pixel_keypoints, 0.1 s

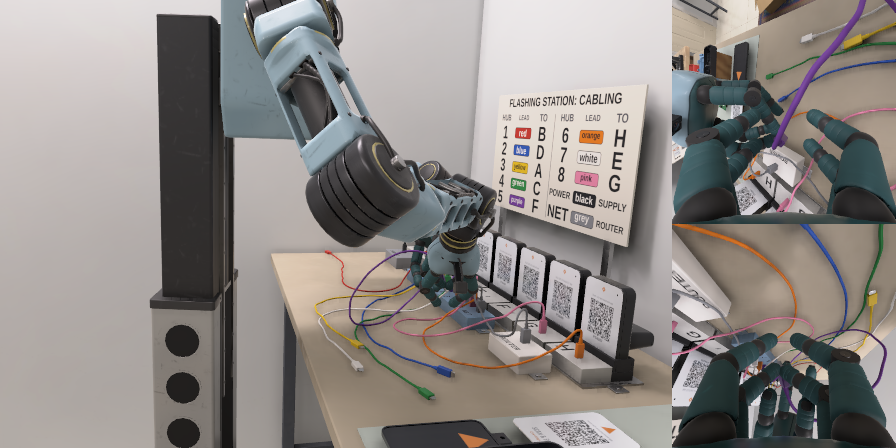R 192 121 1004, -2 70 71, -100 -4 1, 12, tips 19 -14 131, 19 14 131, -19 2 126, -19 -11 130. L 182 93 1038, -10 81 -57, -30 52 80, 47, tips 19 31 131, 19 -32 131, -19 -33 131, -19 31 131. Base. Camera 407, 3 -98 -18

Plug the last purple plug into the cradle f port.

R618532500616601500596600500t500500500i500500500m500488492r500510496 L597494501590584499605561503t500499500i500502500m500503500r500499500 B500500500
